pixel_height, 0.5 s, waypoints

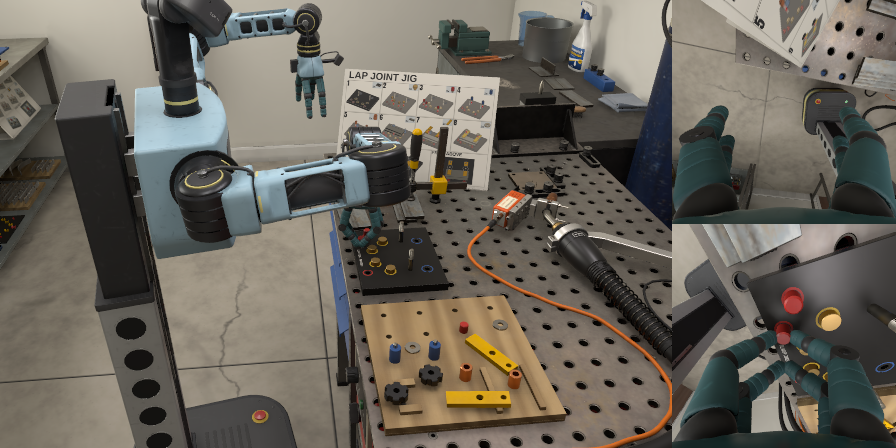R 46 736 1117, -3 98 -22, 98 0 -17, 10, tips 18 -13 130, 19 13 131, -19 7 128, -19 -5 128. L -74 570 1526, 0 100 0, 27 0 -96, 112, tips 19 66 131, 19 -66 131, -19 -66 131, -19 66 131. Base. Camera 777, -1 53 85, 100 1 0

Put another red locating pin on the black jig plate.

R359239040500500500511t500494500i500506500m500506500r500494500 L310103207500500500500 B500500500
